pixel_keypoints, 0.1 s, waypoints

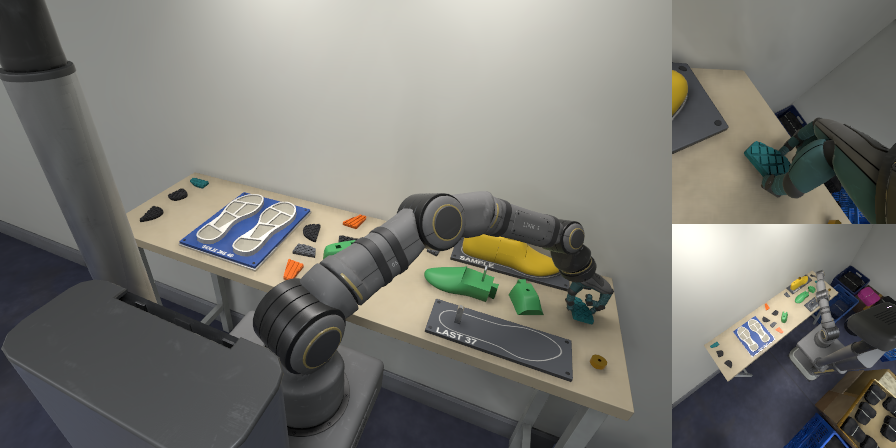R 540 184 865, -1 82 57, 98 12 -17, 20, tips 13 16 105, 13 60 105, 6 36 59. Base. Camera 662, 1 -82 -57

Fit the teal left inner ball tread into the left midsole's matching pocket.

R775530463746596464759599467t500510498i501490498m499500499 B500500500
